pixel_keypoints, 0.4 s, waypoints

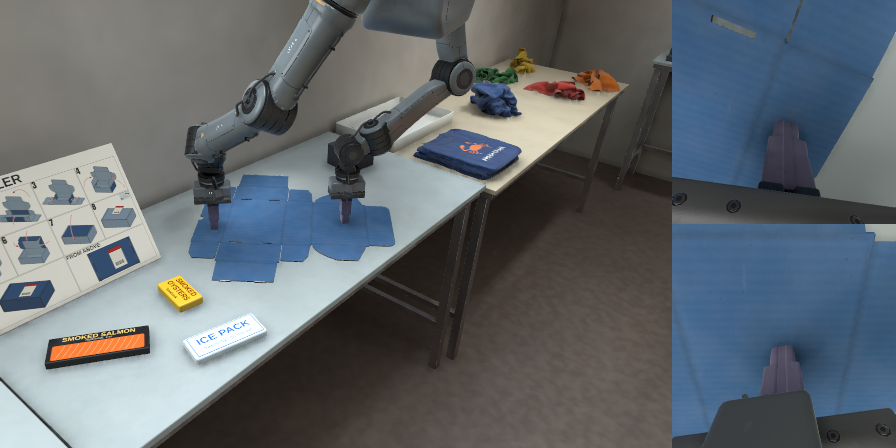R 24 -18 1618, -5 86 51, 98 -6 19, 0. L -332 -1 1553, -5 86 51, -98 5 -19, 0. Base. Camera 818, 5 -86 -51

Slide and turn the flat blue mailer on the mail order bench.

R507422529501479524509476530 L388463454387525454394523458 B500500500
